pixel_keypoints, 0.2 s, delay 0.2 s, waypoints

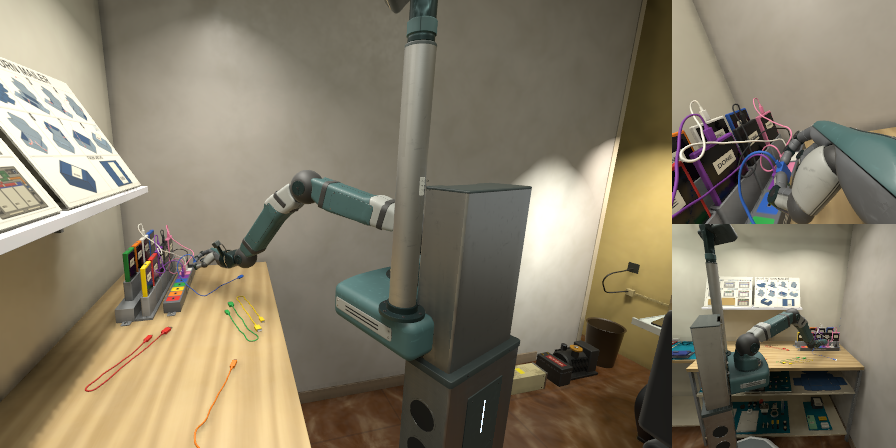R -524 149 1205, -90 43 -5, -22 -34 91, 3, tips 18 34 106, 21 60 107, 7 45 63. Base. Camera 501, 3 -98 -20

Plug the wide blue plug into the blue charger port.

R378552503347570504347568496t502513493i500487492m500500500 B500500500
